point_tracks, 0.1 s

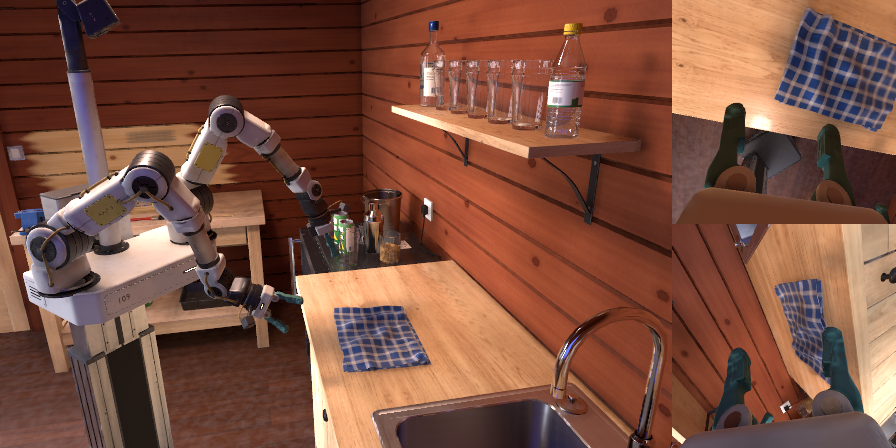R -111 225 1229, 89 43 17, -46 85 26, 72. L -11 72 1491, 36 86 35, 16 32 -93, 72. Camera 1678, -3 -95 -32
0: (246.1, 293.8, 1.209)
1: (298.4, 298.3, 1.217)
2: (282.4, 327.8, 1.241)
10: (316.7, 212.0, 1.449)
11: (333.7, 252.3, 1.448)
12: (329.1, 241.3, 1.534)

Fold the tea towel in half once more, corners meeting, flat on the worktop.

done
